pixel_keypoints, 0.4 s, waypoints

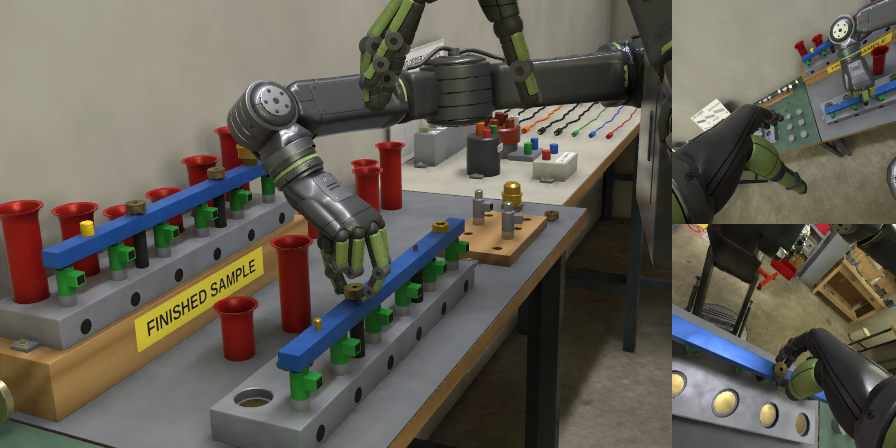R 21 72 1051, 5 95 31, 83 13 -54, 18, tips 15 30 124, 24 63 125, 7 63 125, -10 40 63, -21 39 57. L 93 -105 718, 4 95 31, 97 3 -24, 96, tips 15 12 123, 21 -106 124, 4 -106 125, -13 -107 122, -28 -104 102. Base. Camera 519, -4 -95 -30

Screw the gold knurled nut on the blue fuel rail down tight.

R513442502512586502522595502t503520494i498490497m499490496r500500496l500500497 L616103500690301500544302500 B500500500
